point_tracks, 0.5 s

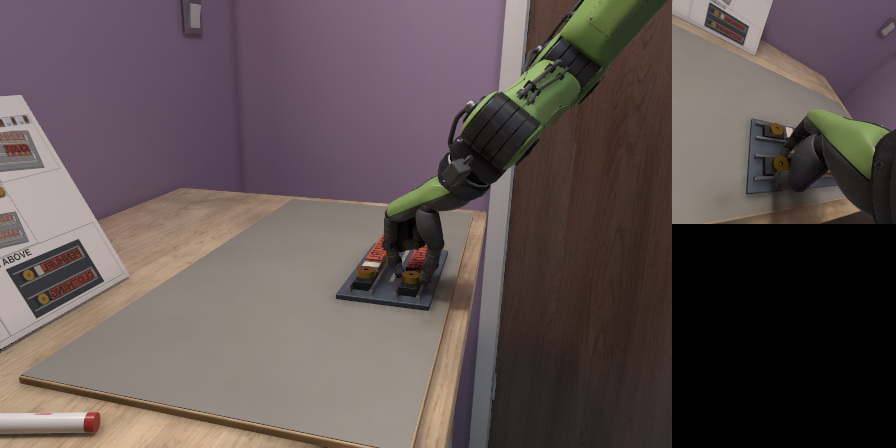R 100 63 743, 0 96 29, -71 -21 68, 13, tips 12 27 124, 16 65 125, 7 45 62, -10 43 55. Base. Camera 320, 0 -96 -29
0: (414.0, 182.5, 0.708)
1: (420.1, 273.8, 0.732)
2: (400.4, 267.3, 0.754)
3: (0.012, 0.027, 0.124)
4: (0.016, 0.065, 0.125)
5: (0.007, 0.045, 0.062)
6: (-0.010, 0.043, 0.055)
base: (0.000, 0.000, 0.000)

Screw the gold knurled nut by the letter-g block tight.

0: (414.9, 182.8, 0.708)
1: (424.4, 270.3, 0.745)
2: (396.6, 271.2, 0.741)
3: (0.013, 0.023, 0.124)
4: (0.016, 0.068, 0.125)
5: (0.007, 0.043, 0.069)
6: (-0.010, 0.042, 0.060)
